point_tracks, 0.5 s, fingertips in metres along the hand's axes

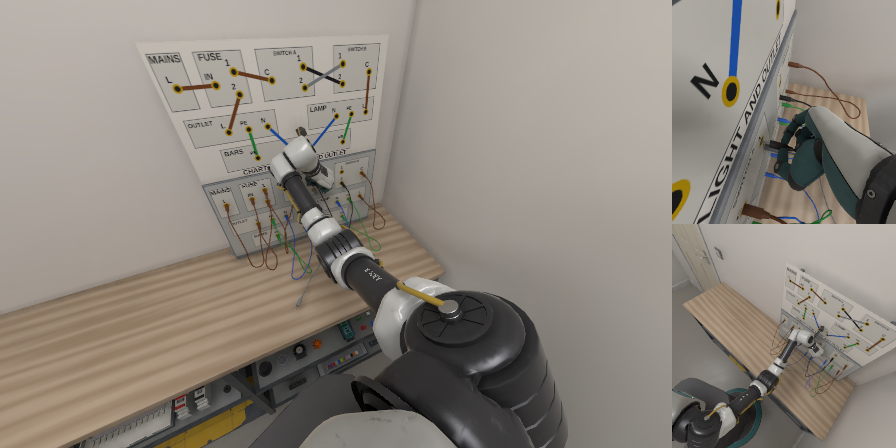R -74 -139 829, -36 37 85, 92 -3 40, 0, tips 18 35 106, 20 56 108, 7 45 62, -11 44 55, -23 42 51. Base. Head -44 43. Camera 750, 0 -73 -68
0: (325.8, 166.3, 0.726)
1: (312.5, 185.3, 0.824)
2: (317.7, 185.5, 0.833)
3 thumb: (0.018, 0.035, 0.106)
4 index: (0.020, 0.056, 0.108)
5 middle: (0.007, 0.045, 0.062)
6 ring: (-0.011, 0.044, 0.055)
7 little: (-0.023, 0.042, 0.051)
base: (0.000, 0.000, 0.000)
head: (-0.769, 0.747)

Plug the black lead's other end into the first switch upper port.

0: (325.4, 164.4, 0.726)
1: (312.2, 183.6, 0.825)
2: (317.3, 183.9, 0.833)
3 thumb: (0.021, 0.050, 0.098)
4 index: (0.022, 0.041, 0.098)
6 ring: (-0.011, 0.044, 0.056)
7 little: (-0.022, 0.042, 0.050)
